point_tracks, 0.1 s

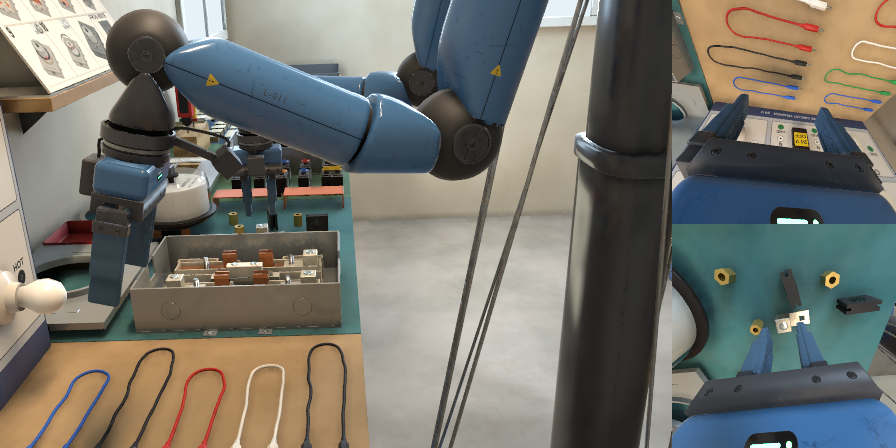R -148 -30 1300, 4 94 35, 100 -6 6, 36. L -220 49 677, -21 93 29, 2 30 -95, 94. Base. Camera 475, -3 -94 -35
0: (255.2, 148.0, 1.258)
1: (245.7, 208.4, 1.298)
2: (274.0, 206.7, 1.302)
10: (134.5, 157.8, 0.642)
11: (102.6, 292.9, 0.622)
12: (135.6, 251.6, 0.731)
base: (0.000, 0.000, 0.000)

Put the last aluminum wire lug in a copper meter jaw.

0: (255.3, 151.2, 1.260)
1: (245.9, 211.4, 1.301)
2: (274.1, 209.8, 1.304)
10: (134.5, 157.7, 0.642)
11: (102.5, 292.8, 0.622)
12: (135.6, 251.6, 0.731)
